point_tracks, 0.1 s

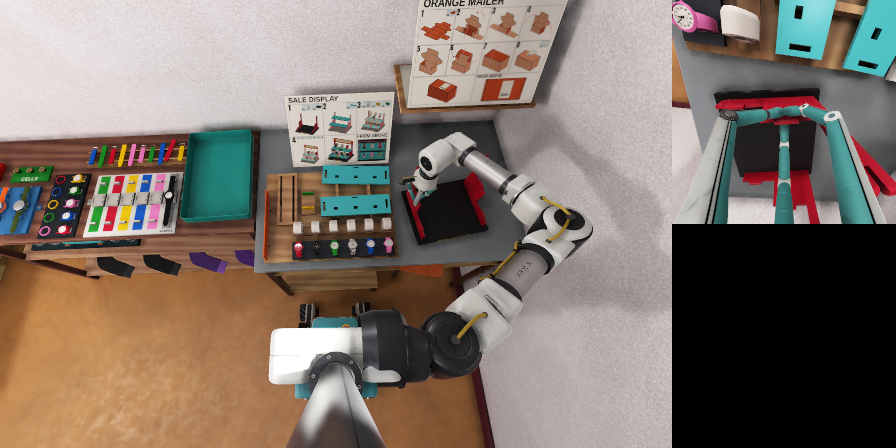R 301 -96 1158, 4 33 94, 34 -89 30, 2, tips 0 -5 198, 5 2 199, -10 7 199. Base. Camera 1155, -1 -36 -93
0: (421.6, 183.3, 1.045)
1: (413.8, 200.2, 1.154)
2: (415.4, 195.1, 1.161)
3: (0.000, -0.005, 0.198)
4: (0.005, 0.002, 0.199)
5: (-0.010, 0.007, 0.199)
base: (0.000, 0.000, 0.000)

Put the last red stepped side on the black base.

0: (421.5, 184.4, 1.050)
1: (413.7, 201.4, 1.160)
2: (415.3, 195.9, 1.167)
3: (0.000, 0.006, 0.193)
4: (-0.008, -0.003, 0.194)
5: (0.008, -0.005, 0.191)
